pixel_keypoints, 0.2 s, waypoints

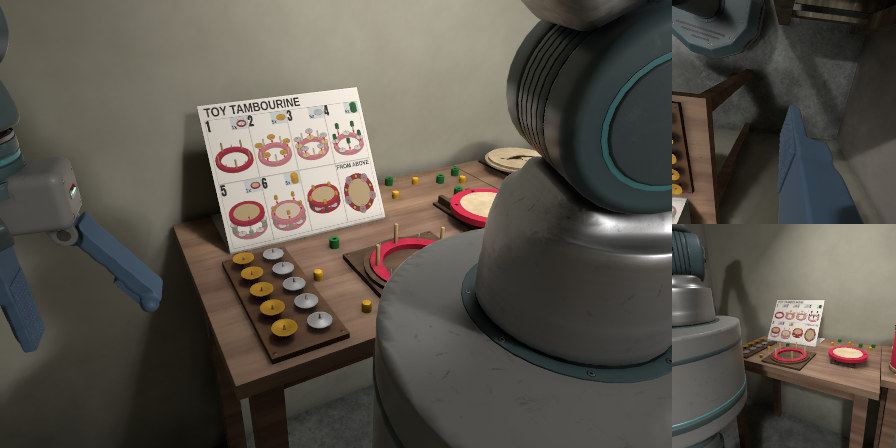R -263 92 425, 2 88 47, -96 14 -23, 90. Camera 491, -1 -88 -48

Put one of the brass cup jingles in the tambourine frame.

R172538549280686541151722544
